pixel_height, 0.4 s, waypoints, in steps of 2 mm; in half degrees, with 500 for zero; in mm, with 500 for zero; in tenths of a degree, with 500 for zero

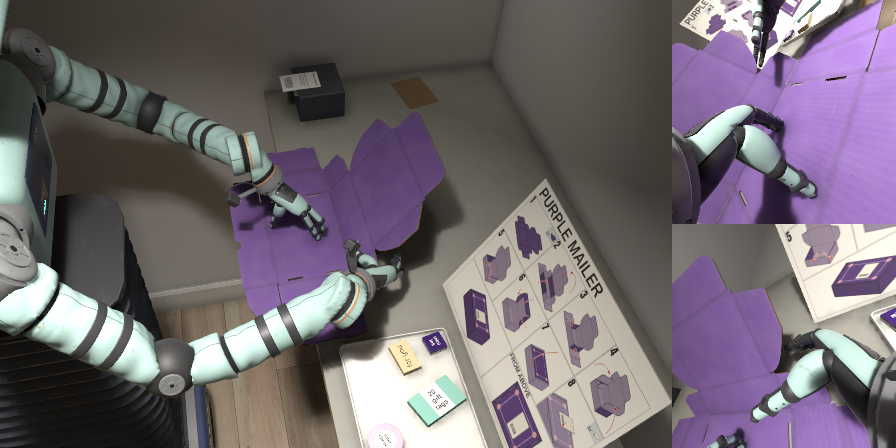R 68 1024 827, -17 33 93, 91 41 2, 81, tips 13 -10 103, 18 89 104, 3 88 105. L -84 1093 942, 3 100 -1, -95 3 30, 81, tips 13 10 103, 17 -89 104, 4 -89 105. Base. Camera 1956, 0 75 66, 100 0 0

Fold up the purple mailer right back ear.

R376284448480492481500t500500500i500499500m500501500 L295231429500500502500t500499500i500500500m499497500 B500500500
